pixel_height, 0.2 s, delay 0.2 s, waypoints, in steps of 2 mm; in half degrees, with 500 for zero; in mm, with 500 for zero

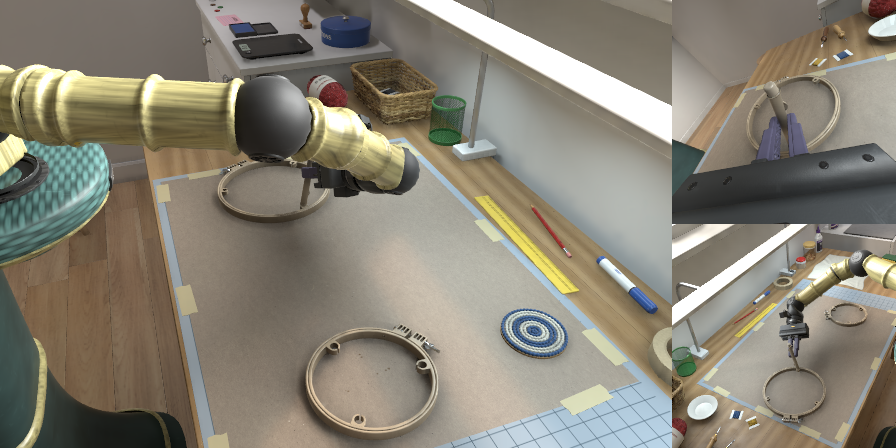R -47 551 955, -65 39 65, 75 22 62, 11. Camera 1394, 0 58 82, 100 0 0

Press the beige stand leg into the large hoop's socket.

R311175417499500499489
